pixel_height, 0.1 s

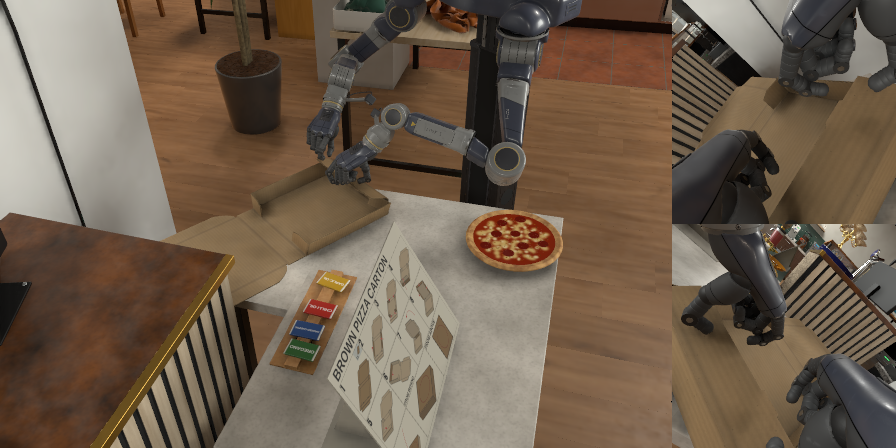R -85 1034 1618, -15 96 -22, -34 -26 -91, 21, tips 17 22 112, 16 72 109, 6 44 73, -10 40 65, -21 39 59. L -22 1055 1509, -8 99 -7, 98 9 17, 30, tips 16 -16 107, 16 -78 107, 6 -43 74, -10 -40 66, -22 -39 60. Base. Camera 1121, -3 62 79, 100 5 0

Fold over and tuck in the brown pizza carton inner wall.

R335158079486513503509t499494496i499505499m500500501r500501501l501500501 L348186061500500500501t499501500i500501500m500500500r500500500l500500500 B500500500
